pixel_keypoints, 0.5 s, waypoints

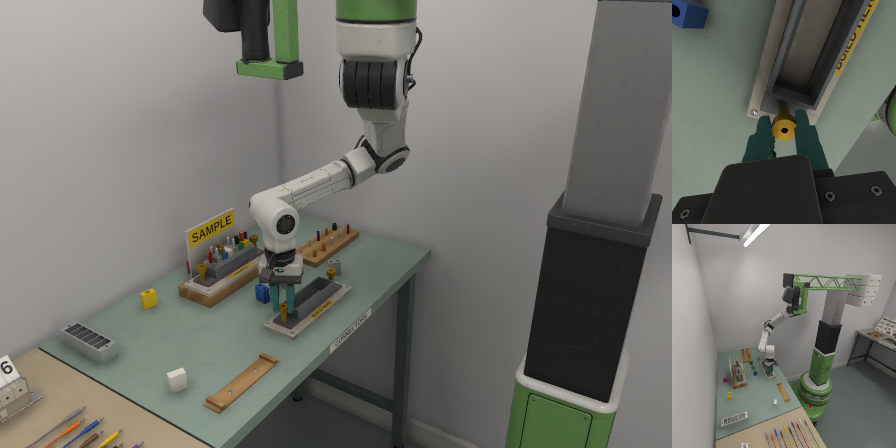R -123 190 1354, 1 90 43, 100 1 -6, 24. Base. Camera 1614, -1 -90 -43

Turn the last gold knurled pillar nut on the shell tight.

R444553500442615506453624492 B500500500
